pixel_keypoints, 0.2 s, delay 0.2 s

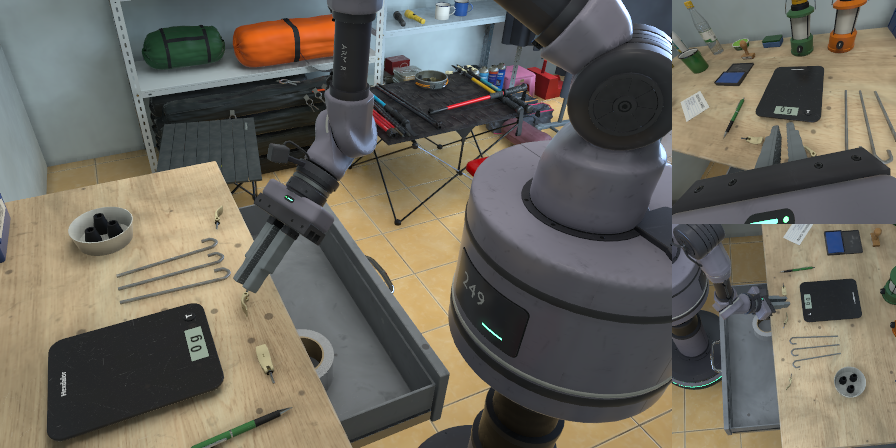R -127 81 763, -55 83 -7, -71 -42 56, 12. Camera 606, 0 -80 -60

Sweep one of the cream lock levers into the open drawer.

R458516472417630473404612474
